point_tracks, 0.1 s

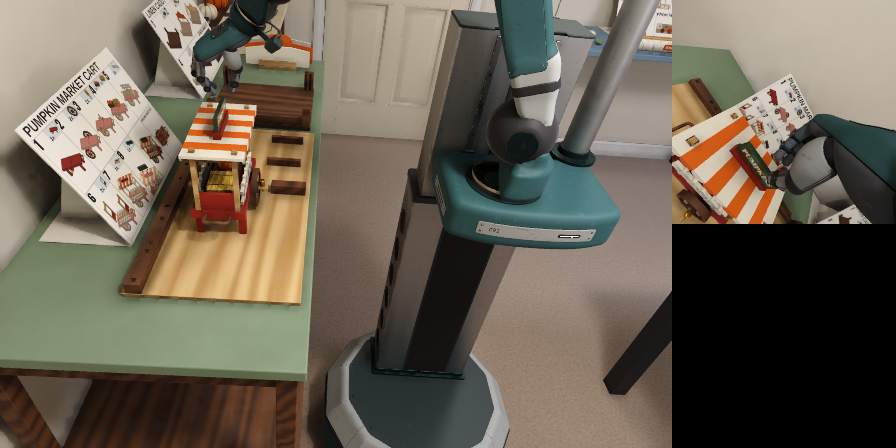R -221 -263 908, -7 57 82, -99 2 -10, 19, tips 15 30 125, 21 63 125, 4 64 125. Base. Camera 1501, 8 -77 -63
0: (211.4, 30.3, 0.810)
1: (230.5, 86.6, 0.910)
2: (210.1, 86.5, 0.906)
3: (0.015, 0.030, 0.125)
4: (0.021, 0.063, 0.125)
5: (0.004, 0.064, 0.125)
base: (0.000, 0.000, 0.000)

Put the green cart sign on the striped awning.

0: (233.3, 22.0, 0.790)
1: (250.6, 80.5, 0.891)
2: (229.7, 80.4, 0.887)
